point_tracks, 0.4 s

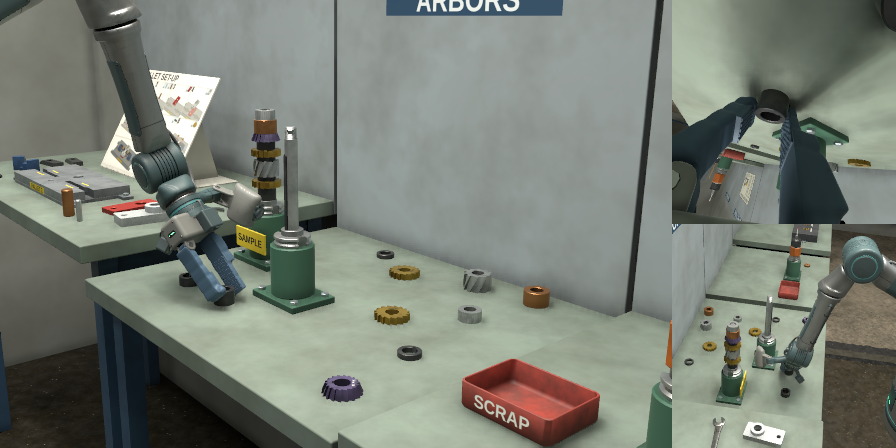R -175 108 1340, 54 83 -13, 53 -21 82, 35. Base. Camera 473, 0 -97 -26
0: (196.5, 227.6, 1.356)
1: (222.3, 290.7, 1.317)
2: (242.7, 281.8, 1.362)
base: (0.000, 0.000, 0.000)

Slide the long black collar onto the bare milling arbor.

0: (196.2, 223.9, 1.354)
1: (223.8, 286.1, 1.320)
2: (240.6, 278.9, 1.356)
